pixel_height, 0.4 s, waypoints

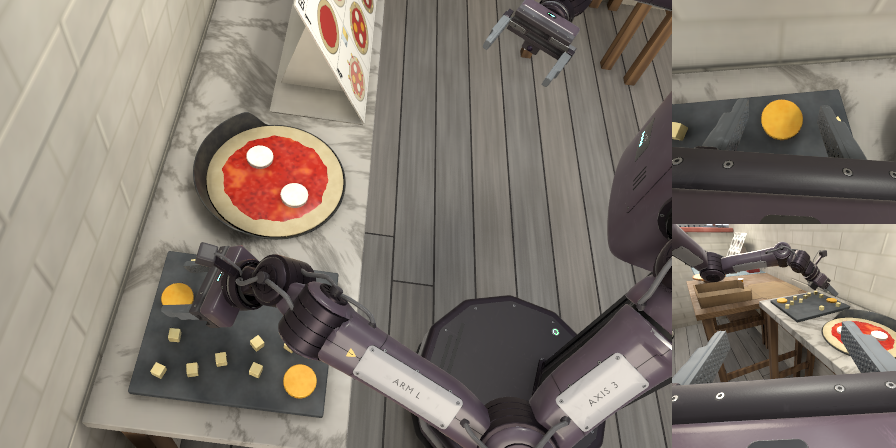R 385 691 784, -58 7 -81, -82 -10 57, 110. L -157 840 393, -74 63 23, 29 0 96, 68. Base. Camera 905, 8 85 53, 100 -9 0

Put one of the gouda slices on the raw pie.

R518059214500500500500 L177294032500500500487 B500500500
